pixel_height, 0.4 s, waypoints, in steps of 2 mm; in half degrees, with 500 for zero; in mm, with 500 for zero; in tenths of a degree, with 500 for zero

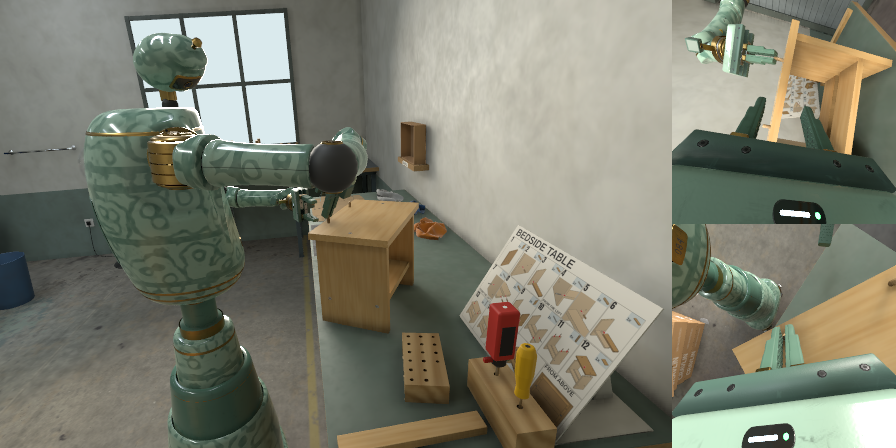R -45 312 1014, -33 90 27, 63 -1 78, 6. L -96 353 1180, 51 0 -86, 0 100 0, 50. Base. Camera 1443, -2 32 95, 100 7 0

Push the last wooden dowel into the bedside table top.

R327212565499500500515 L313210545500500500500 B500500500
